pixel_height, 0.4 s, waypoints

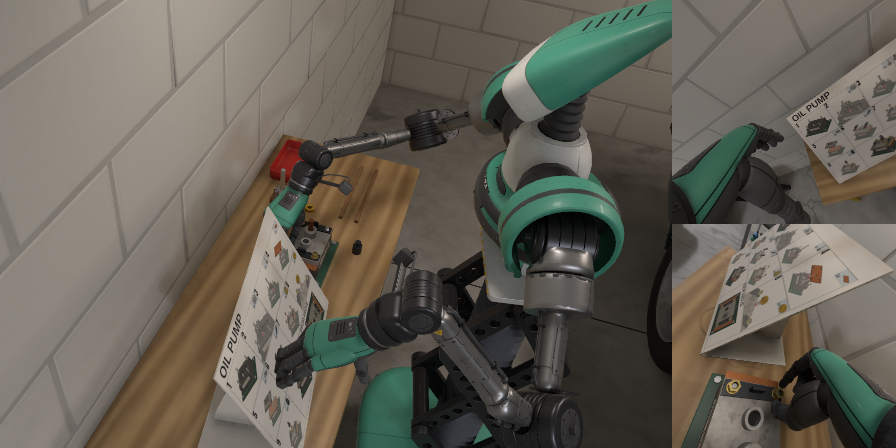R -3 1047 1077, 1 100 0, -59 1 -81, 10, tips 15 29 124, 15 64 126, 7 43 74, -10 40 66, -22 39 60. L 68 790 554, 0 100 0, 100 0 -9, 96, tips 15 12 123, 21 -106 124, 4 -106 125, -13 -107 122, -28 -104 102. Base. Camera 1132, 7 67 74, 99 -11 0

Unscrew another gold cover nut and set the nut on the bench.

R286244085500591501497t500503500i500498499m500500500r500500500l500500500 L324371342 B500500500
